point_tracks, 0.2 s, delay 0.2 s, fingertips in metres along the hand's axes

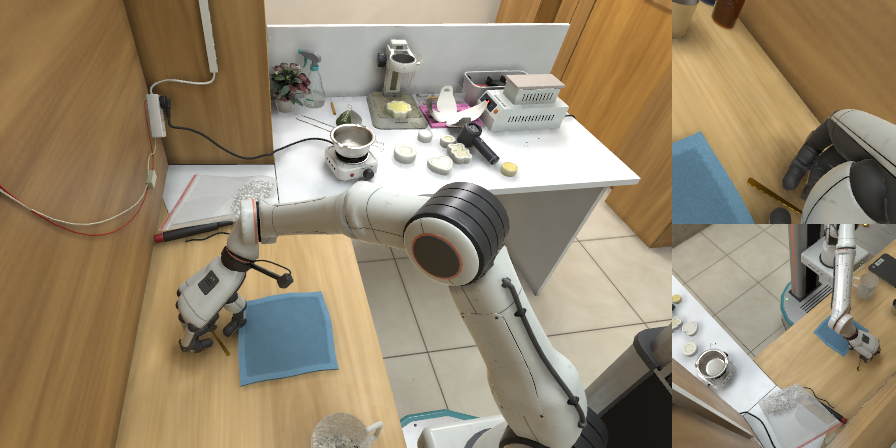R -252 247 896, -5 72 69, -78 40 -48, 11, tips 24 44 154, 25 90 156, 9 62 105, -14 57 94, -30 56 85. Camera 809, 5 -72 -69
0: (208.6, 305.3, 0.814)
1: (223.9, 334.5, 0.904)
2: (210.8, 342.1, 0.889)
3 thumb: (0.024, 0.044, 0.154)
4 index: (0.025, 0.090, 0.156)
5 middle: (0.009, 0.062, 0.105)
6 ring: (-0.014, 0.057, 0.094)
7 little: (-0.030, 0.056, 0.085)

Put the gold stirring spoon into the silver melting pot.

0: (208.6, 305.5, 0.814)
1: (222.1, 335.6, 0.902)
2: (212.8, 341.1, 0.892)
3 thumb: (0.024, 0.050, 0.154)
4 index: (0.026, 0.082, 0.156)
7 little: (-0.030, 0.055, 0.085)
